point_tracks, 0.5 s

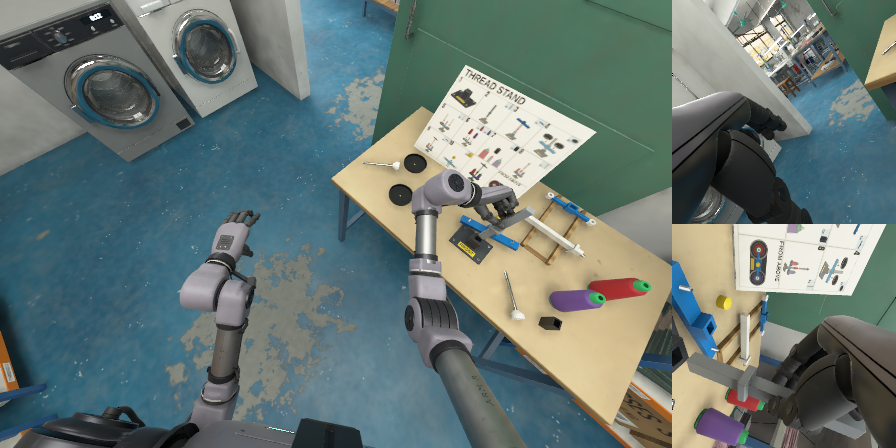R 459 -7 615, 64 76 13, 70 -65 29, 8, tips 15 35 124, 21 58 125, 5 57 125, -12 43 56, -28 40 51. L -248 32 661, 1 -4 100, -10 99 4, 96, tips 15 12 123, 26 -105 124, 5 -106 125, -16 -106 122, -40 -102 103. Base. Head 9 67. Camera 739, 0 -40 -92
0: (477.9, 186.5, 0.599)
1: (499.7, 223.7, 0.611)
2: (504.7, 217.2, 0.619)
3: (0.015, 0.035, 0.124)
4: (0.021, 0.058, 0.125)
5: (0.005, 0.057, 0.125)
6: (-0.012, 0.043, 0.056)
7: (-0.028, 0.040, 0.051)
10: (232.0, 238.0, 0.541)
11: (249.2, 253.2, 0.663)
12: (252.7, 214.2, 0.659)
13: (0.015, 0.012, 0.123)
14: (0.026, -0.105, 0.124)
15: (0.005, -0.106, 0.125)
16: (-0.016, -0.106, 0.122)
17: (-0.040, -0.102, 0.103)
base: (0.000, 0.000, 0.000)
head: (0.160, 1.163)

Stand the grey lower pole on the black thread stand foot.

0: (475.2, 188.6, 0.609)
1: (498.1, 224.1, 0.621)
2: (501.6, 219.4, 0.627)
3: (0.019, 0.064, 0.110)
4: (0.020, 0.043, 0.119)
5: (0.005, 0.042, 0.118)
6: (-0.012, 0.042, 0.056)
7: (-0.027, 0.040, 0.051)
10: (232.0, 237.9, 0.541)
11: (249.2, 253.2, 0.663)
12: (252.7, 214.2, 0.659)
